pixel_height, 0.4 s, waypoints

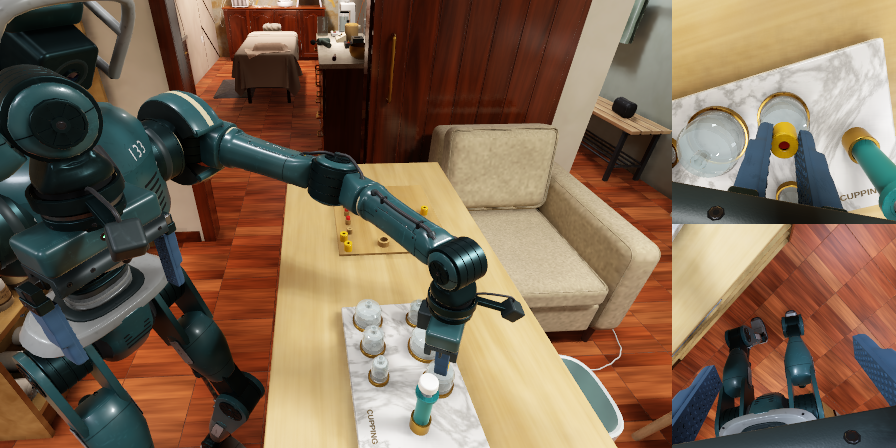R -216 306 286, 0 100 0, -48 0 -88, 110. L 180 551 402, 7 100 -1, -42 2 -91, 20. Base. Camera 637, 0 57 82, 100 0 0

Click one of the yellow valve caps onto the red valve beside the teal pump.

R129308331500500500500 L440367067500500501491 B500500500
